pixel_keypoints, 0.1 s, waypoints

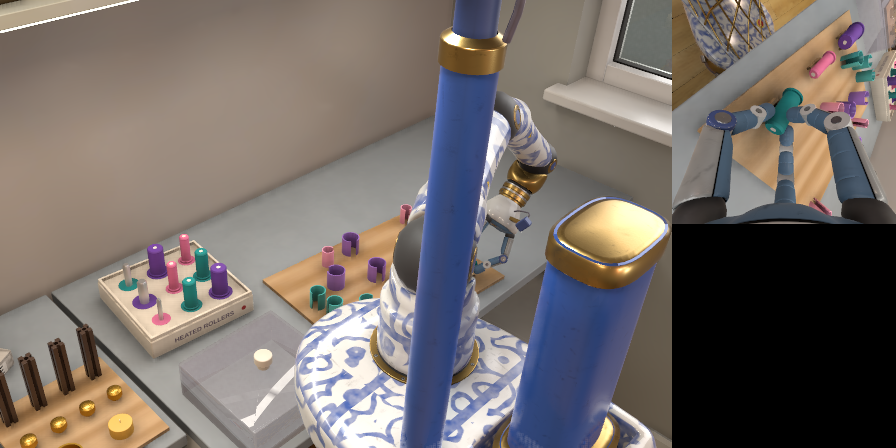R 272 77 1534, -55 83 2, -82 -55 15, 18, tips 0 -21 146, 11 6 143, -14 12 145. Base. Camera 1750, 2 -83 -56

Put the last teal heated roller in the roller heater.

R634449468607532476597522474t500512494i493497496m510486492 B500500500
